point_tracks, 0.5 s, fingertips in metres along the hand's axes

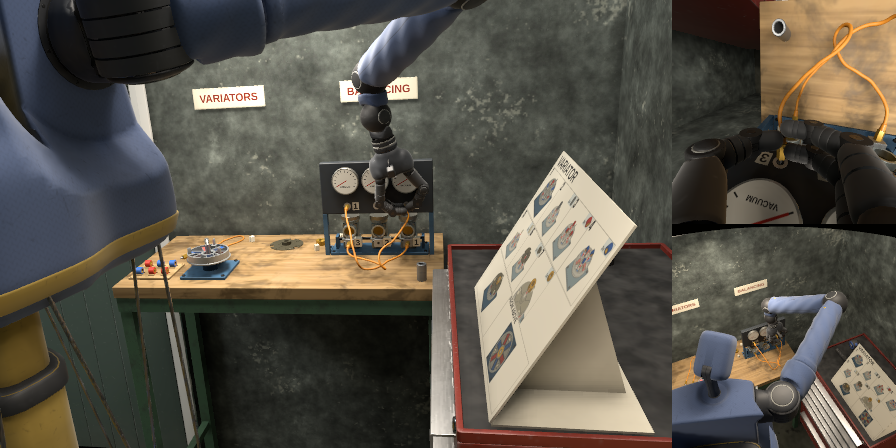R 182 -34 1549, 32 87 38, -94 24 23, 0, tips 0 -13 160, 15 5 161, -15 11 161. Base. Camera 579, -7 -95 -30
0: (391.6, 168.5, 1.503)
1: (408.4, 209.1, 1.547)
2: (401.0, 211.0, 1.551)
3 thumb: (0.000, -0.013, 0.160)
4 index: (0.015, 0.005, 0.161)
5 middle: (-0.015, 0.011, 0.161)
base: (0.000, 0.000, 0.000)

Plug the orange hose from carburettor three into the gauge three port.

0: (391.3, 166.0, 1.505)
1: (408.1, 206.6, 1.549)
2: (400.7, 208.5, 1.554)
3 thumb: (0.000, 0.011, 0.142)
4 index: (0.015, -0.015, 0.147)
5 middle: (-0.015, -0.012, 0.147)
